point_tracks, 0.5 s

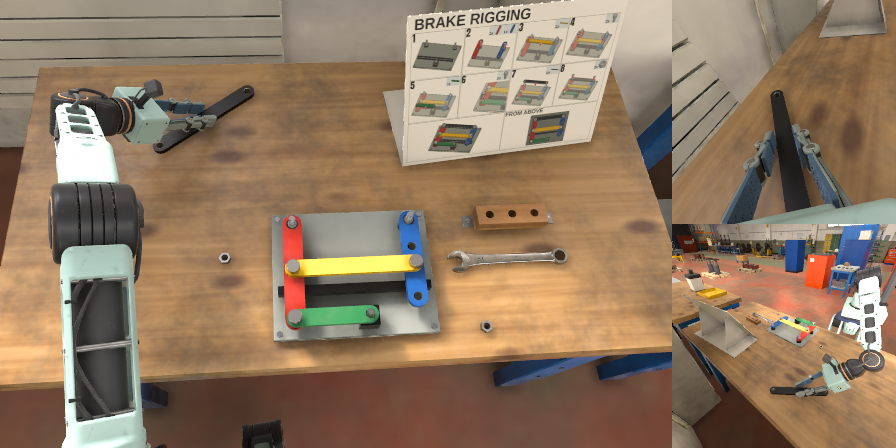R -281 -227 1108, 54 -18 82, 65 71 -27, 29. Base. Camera 1812, 5 -40 -91
0: (151.5, 114.3, 1.010)
1: (192.2, 105.8, 1.115)
2: (206.1, 121.3, 1.102)
base: (0.000, 0.000, 0.000)

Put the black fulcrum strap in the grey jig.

0: (150.5, 107.2, 0.982)
1: (197.1, 104.3, 1.083)
2: (202.8, 110.8, 1.077)
